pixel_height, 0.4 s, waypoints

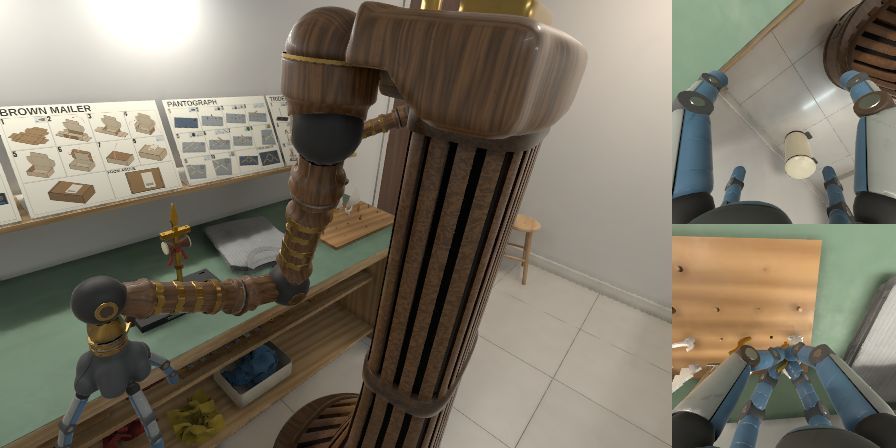R 5 669 1513, -6 100 -5, -100 -6 -2, 5, tips 0 -10 179, 12 0 179, 0 14 179, -13 1 179. L -360 723 517, 0 100 0, 56 0 83, 195, tips 0 110 179, 110 0 179, 0 -110 179, -110 0 179. Base. Camera 791, 4 45 89, 100 -10 0

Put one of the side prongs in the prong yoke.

R305197193501500498495t500512493i482500489m500482489r518500489 L123411068500500500500 B500500500
